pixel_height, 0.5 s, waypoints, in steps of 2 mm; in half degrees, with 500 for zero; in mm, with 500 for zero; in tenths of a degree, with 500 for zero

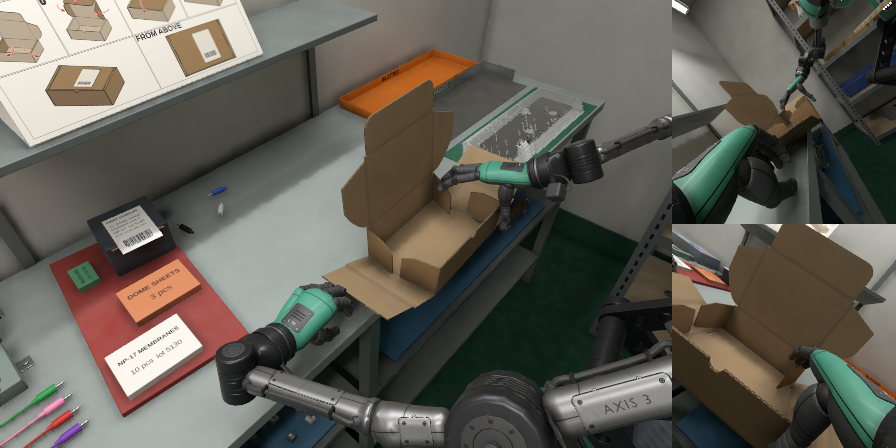R 257 621 723, -36 93 6, -81 -34 48, 96, tips 15 -26 115, 21 119 116, 4 120 117, -12 120 114, -28 115 94. L -15 644 469, 35 81 47, -49 59 -65, 22, tips 15 -28 125, 20 -65 126, 3 -65 125, -13 -65 122, -28 -68 110. Base. Camera 1470, -2 67 74, 100 3 0

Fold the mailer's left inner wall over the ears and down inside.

R470210422498500499500t500500500i500499500m499498500r500493503l499501498 L345314412500500500501t500500500i500499500m500500500r500500500l500501500 B500500500
